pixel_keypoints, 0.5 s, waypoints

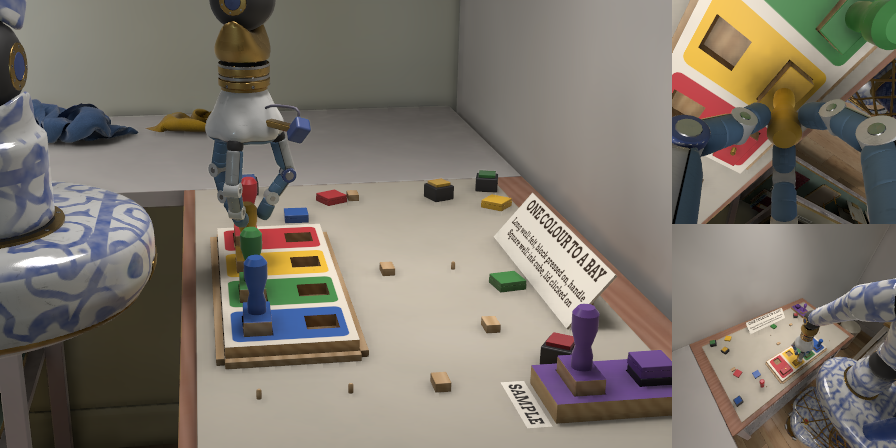R -107 -17 1261, -1 94 34, -96 9 -28, 24, tips 0 -20 147, 18 10 147, -17 10 146. Base. Camera 507, 0 -94 -33

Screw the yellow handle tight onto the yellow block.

R409331500422466515400487485t500492500i506503500m495503500 B500500500
